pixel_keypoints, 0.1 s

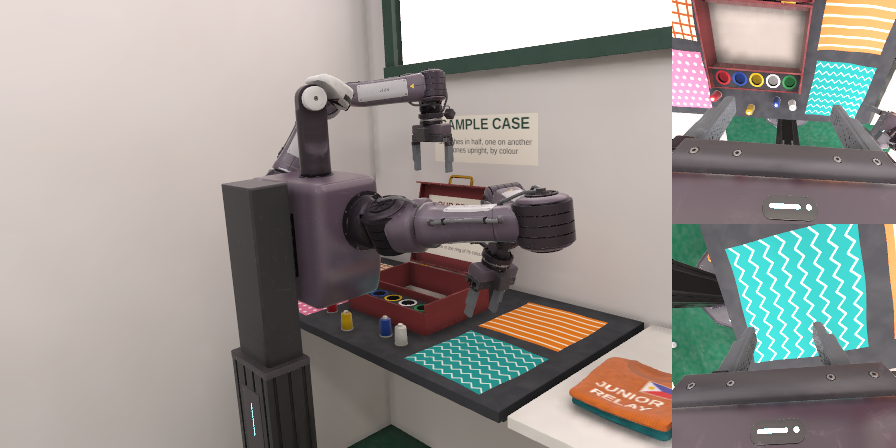R 346 202 1332, -15 90 42, 88 -7 46, 65. L 276 -162 1594, 7 97 21, 60 13 -79, 110. Base. Camera 653, -8 -97 -21

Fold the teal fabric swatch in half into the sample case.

R657560506636633498661624500 L593350500612415500579412500 B500500500
